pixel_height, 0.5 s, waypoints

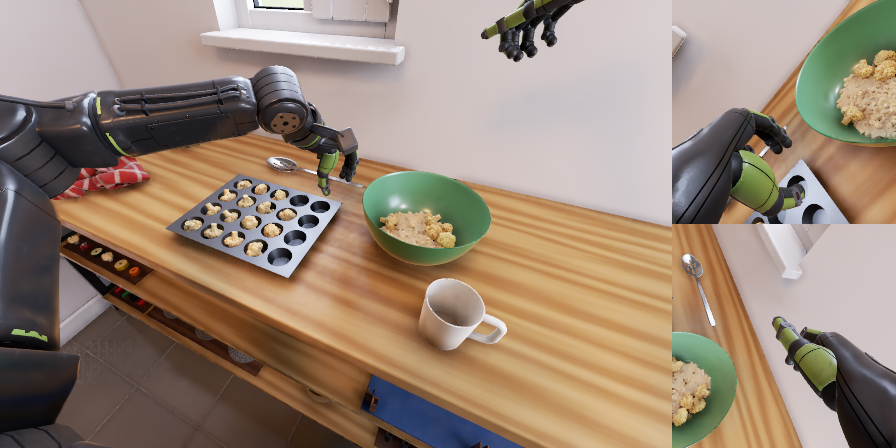R 287 102 460, 1 100 -1, -25 1 97, 0, tips 64 96 80, 23 81 105, 5 84 111, -13 78 105, -32 69 91. L 1 309 469, -1 99 12, -64 8 -76, 45, tips 15 -16 124, 24 -76 125, 7 -77 126, -10 -40 66, -22 -40 59. Base. Head 15 42. Camera 436, 0 67 74, 100 0 0

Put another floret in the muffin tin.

R528067334501501500500t500499499i500500500m500500500r500500500l500500500 L382193109512471500501t500500500i500500500m500500500r500500500l501501501 B500499500 E499500
